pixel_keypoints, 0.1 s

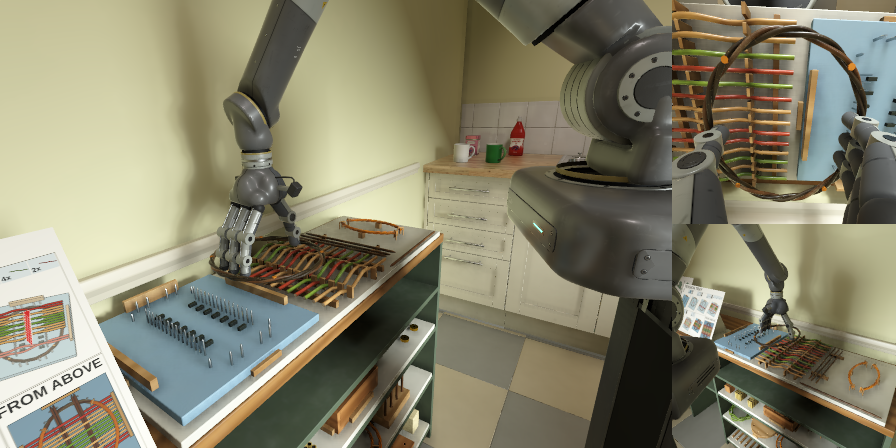R -147 53 758, 4 95 31, -58 27 -76, 150, tips 0 -87 177, 30 85 178, 0 86 178, -30 84 178. Base. Camera 390, -4 -95 -31

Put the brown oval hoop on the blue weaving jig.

R404461442442528452373573435t500486494i500510496m500500500r500512495 B500500500
